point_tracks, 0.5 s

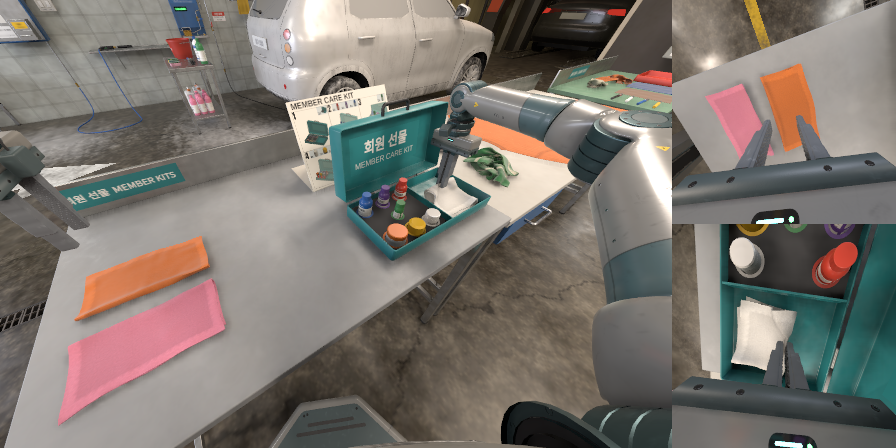R 360 -140 761, 4 75 66, -54 -54 65, 5. L -494 17 419, 0 70 71, -38 -66 65, 46. Base. Head -7 45. Camera 1350, 0 -71 -71
0: (451.7, 147.4, 0.682)
1: (444.2, 183.4, 0.752)
2: (437.9, 180.2, 0.769)
10: (4.0, 177.5, 0.334)
11: (77.5, 220.4, 0.441)
12: (63.8, 244.5, 0.398)
base: (0.000, 0.000, 0.000)
head: (-0.120, 0.781)

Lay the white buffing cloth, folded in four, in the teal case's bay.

0: (438.2, 149.6, 0.723)
1: (432.6, 183.5, 0.793)
2: (426.9, 180.6, 0.810)
10: (3.9, 177.5, 0.334)
11: (77.5, 220.5, 0.441)
12: (63.8, 244.6, 0.398)
